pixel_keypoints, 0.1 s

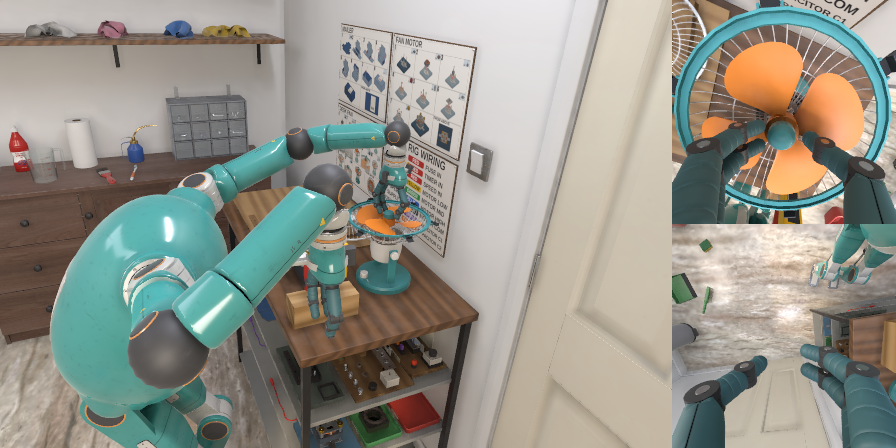R -17 158 783, -2 90 44, -29 -43 86, 36, tips 0 -27 145, 12 26 147, -12 26 146. L 160 -38 1391, -3 89 45, 66 36 -66, 40, tips 0 29 146, 12 -28 147, -12 -28 147. Base. Camera 821, 3 -90 -44

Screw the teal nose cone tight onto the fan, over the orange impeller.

R490547500t500500500i500500499m500500500 L556423501562482508543476493t500500500i500500500m500500500 B500500500
